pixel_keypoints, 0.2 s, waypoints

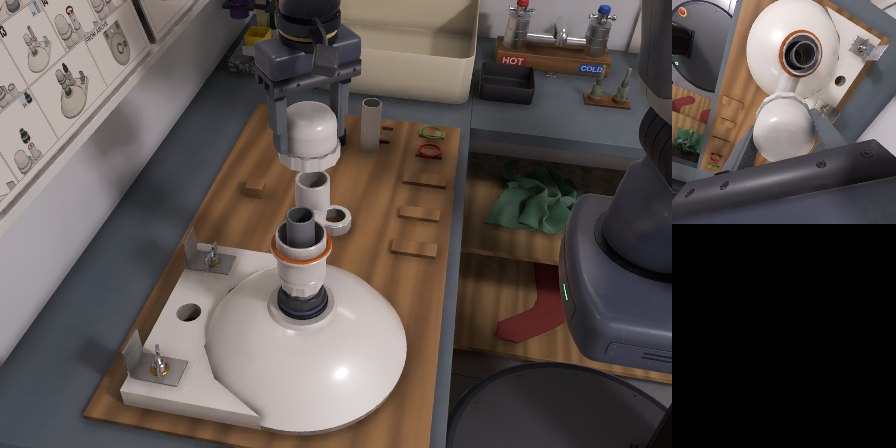R -32 -109 794, -2 75 66, -86 32 -39, 66. Base. Camera 1494, 2 -76 -65

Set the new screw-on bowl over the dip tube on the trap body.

R480237435504363449455405433 B500500500
